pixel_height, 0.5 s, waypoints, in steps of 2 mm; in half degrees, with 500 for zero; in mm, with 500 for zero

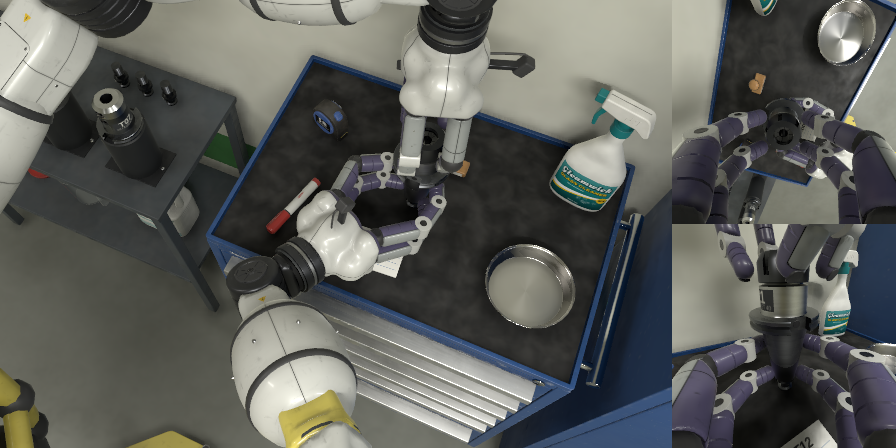R 124 952 532, 75 16 64, 65 0 -76, 52, tips 30 -38 234, 29 40 234, -29 31 233, -29 -29 232. L 131 810 537, -1 100 0, -10 0 -100, 57, tips 30 41 235, 29 -41 235, -29 -41 235, -29 41 235. Camera 1987, -1 90 43, 100 1 0

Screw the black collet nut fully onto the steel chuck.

R412184518500500499485t500531488i501458484m500471490r501530487 L425137588500390499499t500500500i500500500m500500500r500500500
